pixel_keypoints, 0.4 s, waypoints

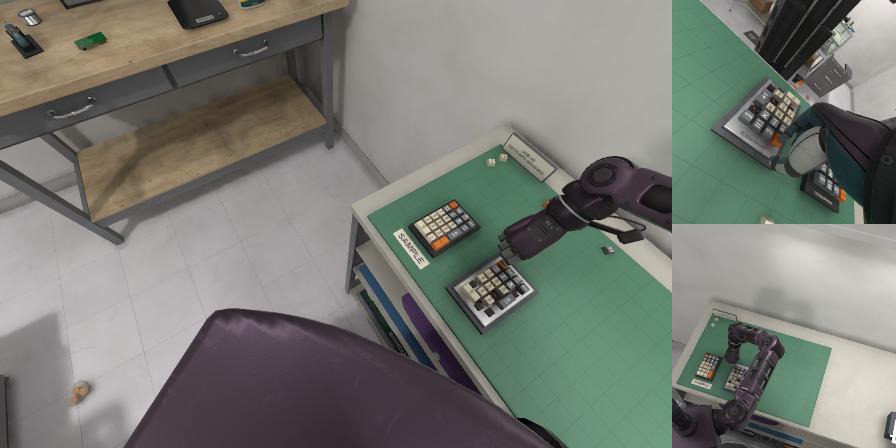R 357 65 562, 11 41 91, -87 48 -11, 12, tips 13 22 104, 13 57 105, 5 36 62, -9 34 55, -18 33 50. Base. Camera 587, 0 -46 -89

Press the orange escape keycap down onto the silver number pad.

R705519521677546516667556517t500501500i500500500m500500500r500500500l501501499 B500500500
